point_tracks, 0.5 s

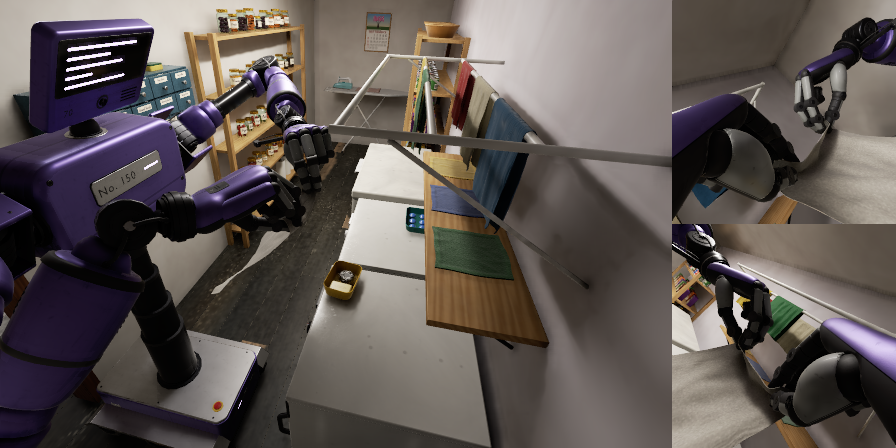R -114 -7 761, 56 43 71, 53 -84 9, 0, tips 27 72 216, 41 92 219, 10 91 218, -18 75 98, -39 73 89. L -72 -110 915, 31 94 -17, -15 22 96, 0, tips 27 -74 215, 41 -94 219, 11 -92 218, -18 -75 98, -39 -73 89. Camera 936, 3 -83 -56
0: (250.4, 195.5, 0.676)
1: (285.5, 223.4, 0.760)
2: (290.0, 216.5, 0.762)
3: (0.027, 0.072, 0.216)
4: (0.041, 0.092, 0.219)
5: (0.010, 0.091, 0.218)
6: (-0.018, 0.075, 0.098)
7: (-0.039, 0.073, 0.089)
10: (298.2, 148.0, 0.934)
11: (309.9, 186.3, 0.924)
12: (310.5, 184.0, 0.905)
13: (0.027, -0.074, 0.215)
14: (0.041, -0.094, 0.219)
15: (0.011, -0.092, 0.218)
16: (-0.018, -0.075, 0.098)
17: (-0.039, -0.073, 0.089)

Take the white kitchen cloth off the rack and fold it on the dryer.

0: (242.9, 197.8, 0.667)
1: (272.0, 227.9, 0.758)
2: (277.5, 221.5, 0.761)
3: (0.029, 0.088, 0.210)
4: (0.039, 0.082, 0.216)
5: (0.010, 0.083, 0.214)
6: (-0.018, 0.076, 0.098)
7: (-0.038, 0.073, 0.090)
10: (292.8, 149.9, 0.926)
11: (299.3, 190.3, 0.925)
12: (300.2, 188.6, 0.905)
13: (0.028, -0.090, 0.209)
14: (0.039, -0.084, 0.215)
15: (0.011, -0.084, 0.215)
16: (-0.018, -0.075, 0.097)
17: (-0.038, -0.073, 0.089)
